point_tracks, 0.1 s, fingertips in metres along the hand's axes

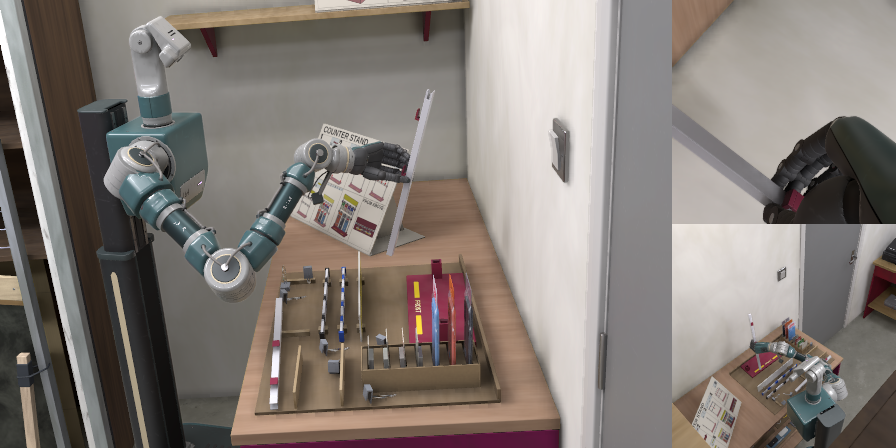R 159 -105 1902, 92 33 -22, 33 -33 88, 9, tips 16 36 123, 20 60 125, 4 60 124, -12 59 122, -28 62 109. Base. Camera 903, -8 -93 -36
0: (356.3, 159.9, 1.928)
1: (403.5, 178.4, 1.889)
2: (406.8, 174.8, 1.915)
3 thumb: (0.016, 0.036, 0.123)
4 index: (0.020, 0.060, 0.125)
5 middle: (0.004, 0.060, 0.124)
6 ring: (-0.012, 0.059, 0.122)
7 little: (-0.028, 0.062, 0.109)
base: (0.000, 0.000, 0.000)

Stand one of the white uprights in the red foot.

0: (363.8, 161.3, 1.940)
1: (414.2, 171.3, 1.910)
2: (415.4, 168.9, 1.928)
3 thumb: (0.015, 0.058, 0.114)
4 index: (0.020, 0.044, 0.118)
5 middle: (0.005, 0.054, 0.121)
6 ring: (-0.013, 0.057, 0.121)
7 little: (-0.027, 0.062, 0.109)
